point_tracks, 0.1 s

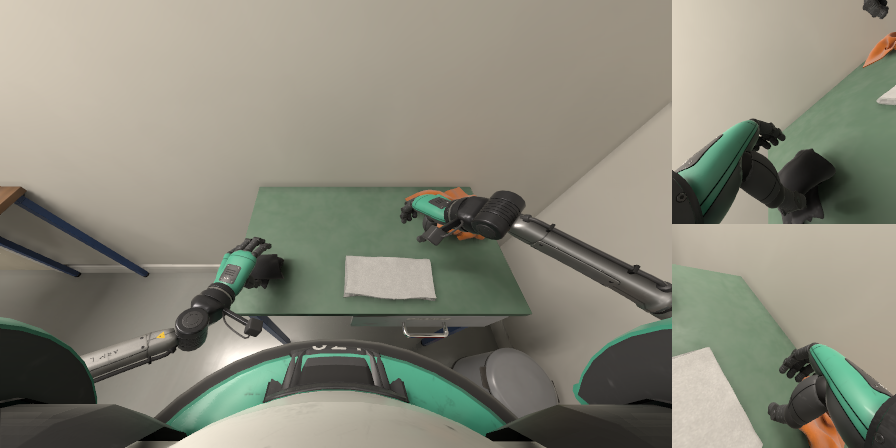R 198 10 574, -3 52 85, -42 -78 46, 46, tips 15 16 125, 21 77 125, 4 78 125, -13 78 122, -28 80 109. L -197 106 596, 12 9 99, -20 98 -7, 84, tips 15 3 124, 21 -96 125, 4 -96 125, -13 -97 122, -28 -96 106. Base. Head 0 53. Camera 1419, 0 -59 -81
0: (431.1, 198.3, 0.472)
1: (420.0, 237.6, 0.559)
2: (405.0, 217.1, 0.589)
3: (0.015, 0.016, 0.125)
4: (0.021, 0.077, 0.125)
5: (0.004, 0.078, 0.125)
6: (-0.013, 0.078, 0.122)
7: (-0.028, 0.080, 0.109)
10: (235.9, 267.6, 0.477)
11: (256.6, 282.6, 0.592)
12: (265.3, 243.7, 0.600)
13: (0.015, 0.003, 0.124)
14: (0.021, -0.096, 0.125)
15: (0.004, -0.096, 0.125)
16: (-0.013, -0.097, 0.122)
17: (-0.028, -0.096, 0.106)
base: (0.000, 0.000, 0.000)
head: (0.001, 0.920)

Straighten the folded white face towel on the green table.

0: (431.1, 198.1, 0.472)
1: (420.0, 237.4, 0.559)
2: (405.0, 217.0, 0.589)
3: (0.015, 0.016, 0.124)
4: (0.021, 0.076, 0.125)
7: (-0.028, 0.079, 0.109)
10: (239.9, 253.9, 0.482)
11: (256.2, 279.2, 0.585)
12: (267.6, 240.5, 0.610)
15: (0.004, -0.097, 0.125)
17: (-0.028, -0.098, 0.106)
head: (0.001, 0.919)
